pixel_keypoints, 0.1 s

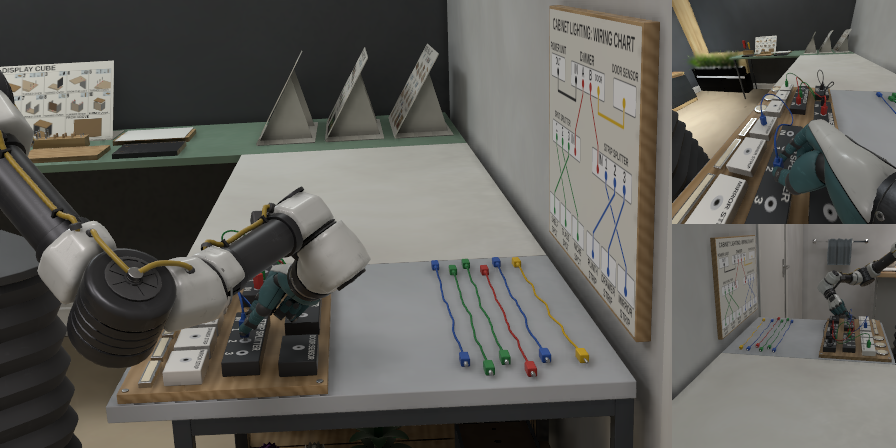R -124 141 1386, -61 73 31, 6 -34 94, 1, tips 16 35 124, 16 57 126, 6 45 63, -10 43 56, -22 41 51. Base. Camera 1363, -6 -97 -25

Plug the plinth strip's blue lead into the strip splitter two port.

R462564501411658502413651499t502524490i505474489m500500500r500500500l500500500 B500500500
